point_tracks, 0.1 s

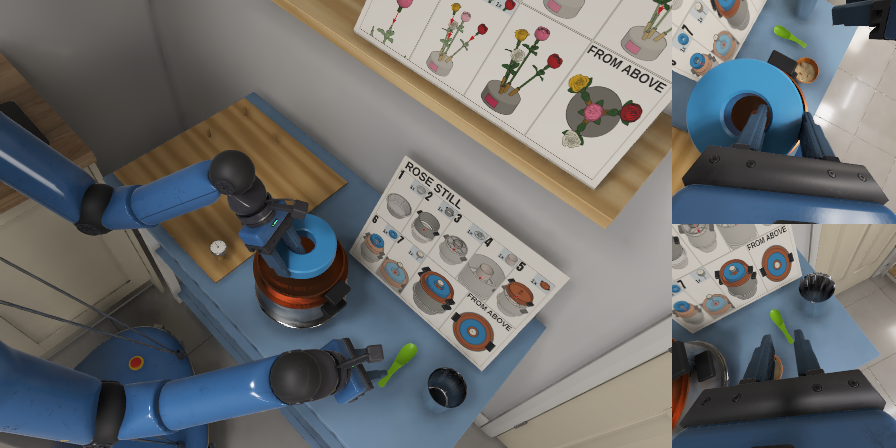R 69 263 871, 57 17 80, 43 77 -47, 30. L -89 70 914, 36 69 63, -46 72 -52, 46. Base. Camera 1050, 6 -55 -83
0: (335.1, 370.3, 0.775)
1: (366.0, 352.9, 0.883)
2: (378.7, 377.5, 0.859)
10: (260.3, 215.7, 0.839)
11: (280.1, 272.1, 0.897)
12: (297.4, 246.1, 0.932)
base: (0.000, 0.000, 0.000)

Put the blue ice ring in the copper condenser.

0: (334.4, 369.9, 0.774)
1: (365.5, 352.5, 0.882)
2: (378.2, 377.1, 0.859)
10: (260.5, 217.9, 0.841)
11: (282.0, 271.9, 0.902)
12: (296.8, 249.6, 0.931)
